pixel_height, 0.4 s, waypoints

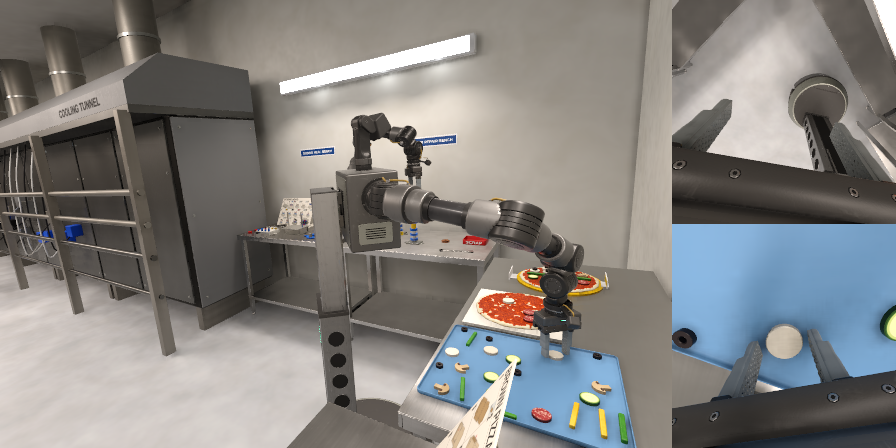R 578 601 893, 0 100 0, -100 0 -10, 52. L 387 213 1764, 0 100 0, 10 0 -100, 110. Base. Camera 624, -2 20 98, 100 8 0

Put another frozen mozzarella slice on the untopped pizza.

R554352018499500500486 L414189411 B500500500
